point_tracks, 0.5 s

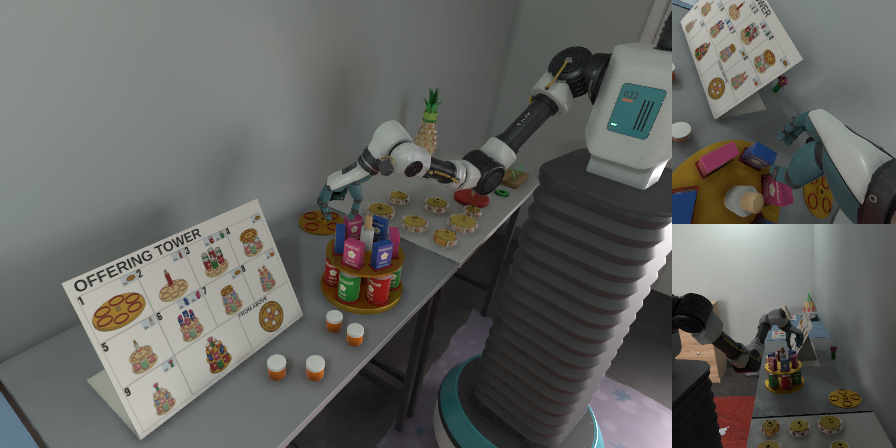R 9 -23 1060, -7 86 51, -100 -7 -2, 38, tips 15 20 124, 24 73 125, 6 73 126, -10 41 66, -21 39 59. Base. Camera 721, 6 -86 -50
0: (342.9, 169.0, 0.999)
1: (350.6, 214.7, 1.061)
2: (327.0, 213.0, 1.059)
3: (0.015, 0.020, 0.124)
4: (0.024, 0.073, 0.125)
5: (0.006, 0.073, 0.126)
6: (-0.010, 0.041, 0.066)
7: (-0.021, 0.039, 0.059)
base: (0.000, 0.000, 0.000)

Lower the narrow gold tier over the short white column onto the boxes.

0: (336.0, 157.9, 1.100)
1: (343.6, 200.0, 1.163)
2: (322.0, 198.9, 1.159)
3: (0.015, 0.019, 0.124)
5: (0.006, 0.074, 0.126)
6: (-0.010, 0.040, 0.066)
7: (-0.021, 0.039, 0.060)
